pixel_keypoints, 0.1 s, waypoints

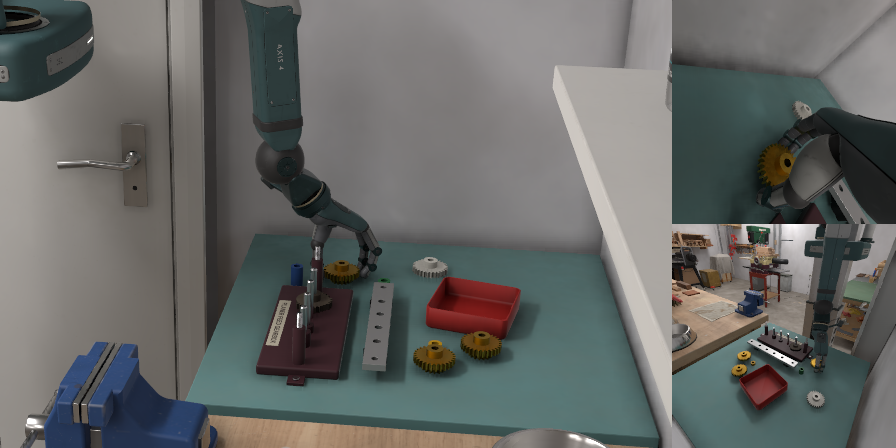R 10 76 1853, -3 93 37, 94 -11 33, 59, tips 15 8 125, 22 82 126, 4 83 126. Camera 775, 3 -93 -37

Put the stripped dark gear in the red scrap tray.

R507466500481571500528561501t501499500i500505500m500504500
